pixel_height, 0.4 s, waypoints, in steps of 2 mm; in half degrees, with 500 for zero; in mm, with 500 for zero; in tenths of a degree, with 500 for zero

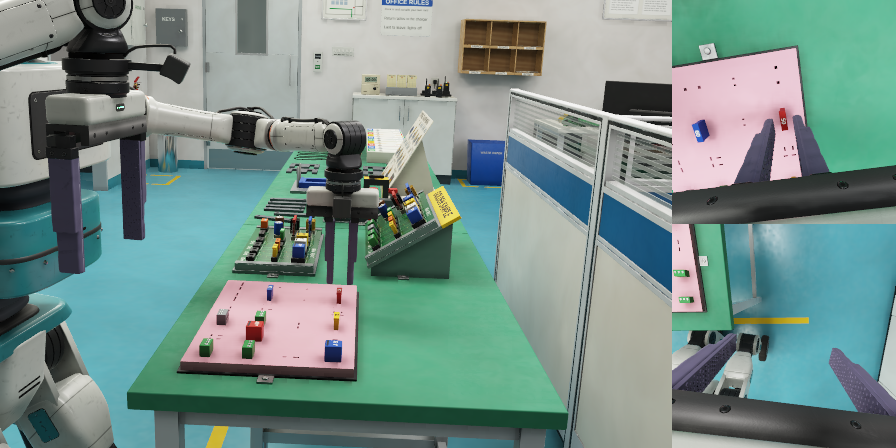R -250 219 774, 0 100 0, -19 0 -98, 128. L 21 413 1282, 0 100 0, 100 0 -4, 26. Base. Camera 1280, 1 24 97, 100 -3 0

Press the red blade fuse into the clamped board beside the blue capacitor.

L338288421500500500493 B500500500
